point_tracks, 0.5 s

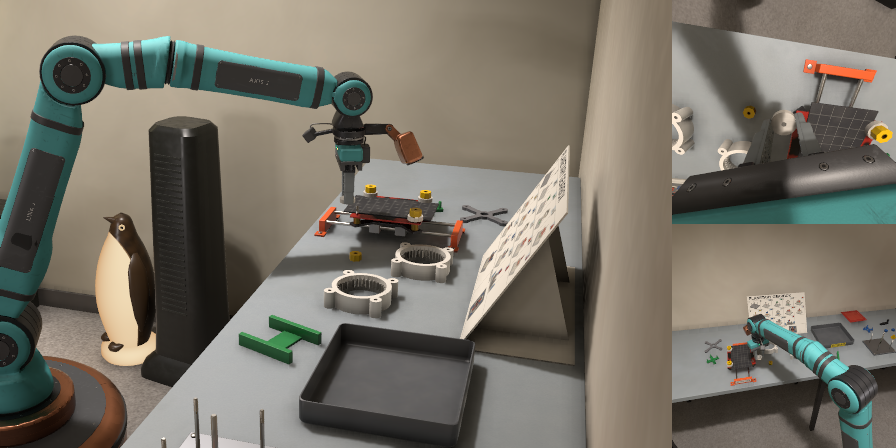R 26 -62 1784, -1 93 36, -10 -36 93, 31. Base. Camera 687, 2 -94 -35
0: (347.8, 141.3, 1.741)
1: (348.0, 198.3, 1.761)
2: (345.4, 190.7, 1.808)
base: (0.000, 0.000, 0.000)

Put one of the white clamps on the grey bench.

0: (335.9, 185.1, 1.740)
1: (329.1, 240.8, 1.763)
2: (340.4, 234.3, 1.801)
